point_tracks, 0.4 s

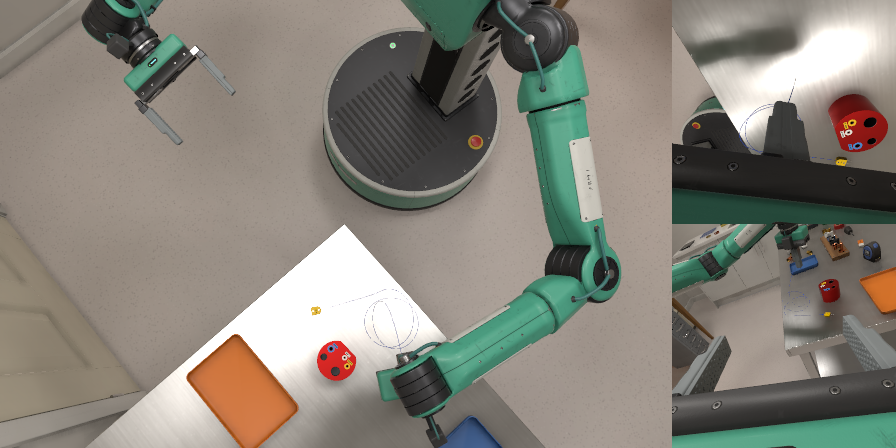R -222 -184 1018, 67 73 14, -74 67 5, 110. L 127 276 1121, 1 16 99, -98 19 -2, 0. Camera 2121, 0 -20 -98
0: (149.2, 56.9, 1.001)
1: (229.6, 85.5, 1.015)
2: (172.6, 138.9, 1.022)
10: (412.2, 380.1, 1.003)
11: (399.3, 375.4, 1.121)
12: (410.0, 373.2, 1.121)

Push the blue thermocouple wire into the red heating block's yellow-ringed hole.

0: (149.2, 56.9, 1.001)
1: (229.6, 85.5, 1.015)
2: (172.6, 139.0, 1.022)
10: (399.1, 401.5, 0.994)
11: (381.8, 376.7, 1.113)
12: (392.3, 373.4, 1.113)
